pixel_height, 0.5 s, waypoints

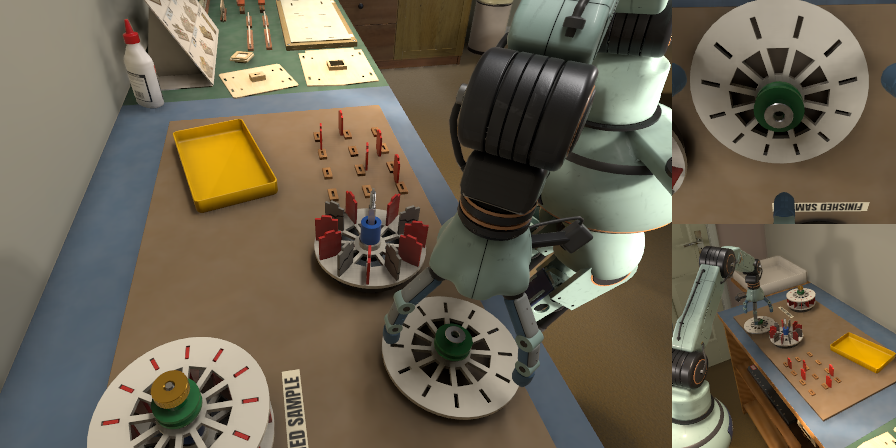R 134 399 291, 1 100 0, -37 0 -93, 136, tips 0 -76 147, 65 38 147, -66 38 147. Base. Camera 487, 0 66 75, 100 0 0

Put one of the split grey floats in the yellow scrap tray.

R460309105500511500464t500514500i481489500m519489500 B500500500
